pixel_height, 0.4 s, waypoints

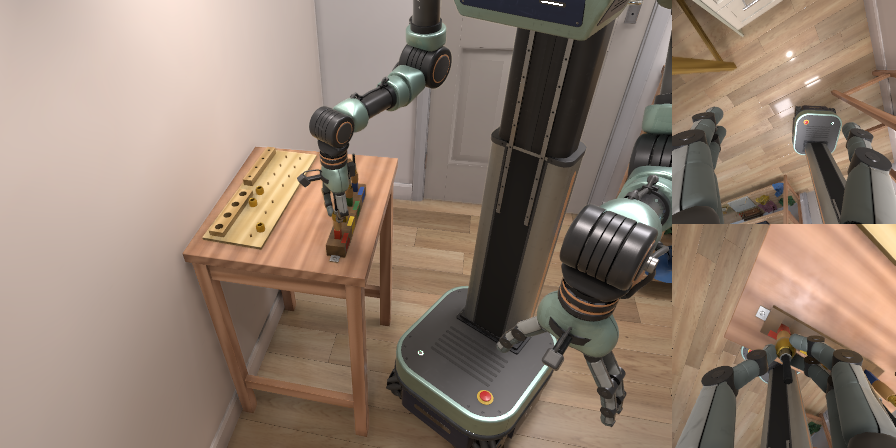R -41 738 910, -1 100 4, -32 -4 95, 10, tips 0 -15 144, 12 14 146, -12 11 146. L 257 597 374, 0 100 0, -72 0 69, 126, tips 0 75 145, 12 -74 147, -12 -74 147. Base. Camera 850, -4 65 76, 100 6 0

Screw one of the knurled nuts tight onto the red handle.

R336213112499592500490t500527485i500477489m500479489 L555374253500500500500 B500500500
